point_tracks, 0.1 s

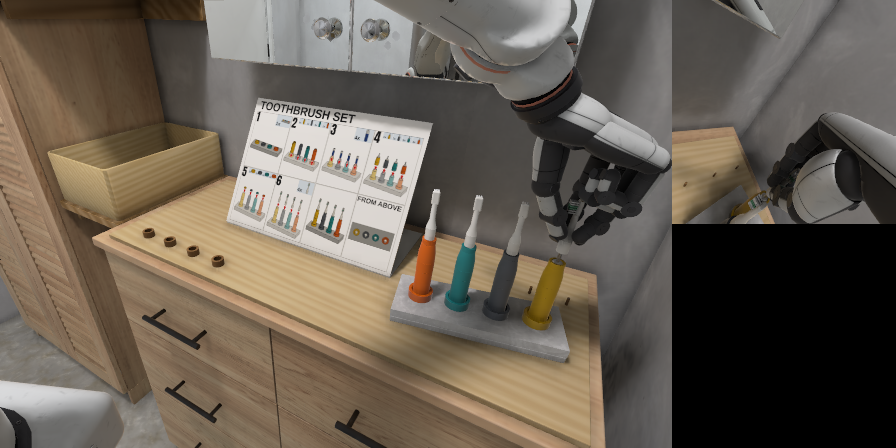R 312 4 508, 10 86 50, 99 -15 6, 0, tips 22 56 175, 34 70 178, 9 78 179, -15 61 80, -31 59 73. Camera 455, 2 -87 -49
0: (588.2, 139.3, 0.448)
1: (559.9, 227.0, 0.507)
2: (574.0, 224.8, 0.508)
3: (0.022, 0.056, 0.175)
4: (0.034, 0.070, 0.178)
5: (0.009, 0.078, 0.179)
6: (-0.015, 0.061, 0.080)
7: (-0.031, 0.059, 0.073)

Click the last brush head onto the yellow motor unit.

0: (586.6, 143.3, 0.450)
1: (558.6, 230.1, 0.510)
2: (572.8, 227.8, 0.511)
3: (0.022, 0.062, 0.174)
4: (0.033, 0.068, 0.177)
5: (0.009, 0.073, 0.177)
6: (-0.015, 0.062, 0.080)
